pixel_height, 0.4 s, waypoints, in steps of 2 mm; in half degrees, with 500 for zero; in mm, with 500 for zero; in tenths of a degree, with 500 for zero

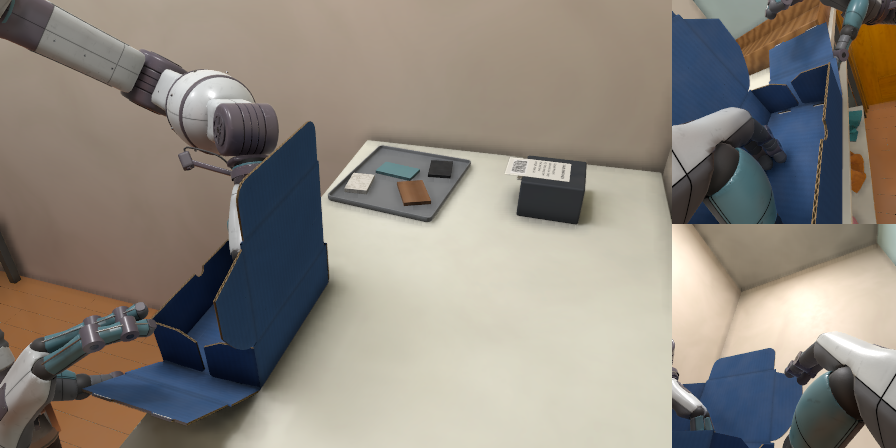R -265 472 483, 85 15 50, 30 -93 -23, 119, tips 21 -16 151, 30 129 154, 6 130 154. L -150 548 687, 1 100 -1, -20 1 98, 90, tips 19 -2 153, 30 -111 155, 5 -113 154. Base. Camera 1370, -3 53 85, 100 5 0

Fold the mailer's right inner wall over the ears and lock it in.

R147332458527483502492t501505502i500502500m500501501 L257296403501500501499t502499501i500499500m500501501 B500500500
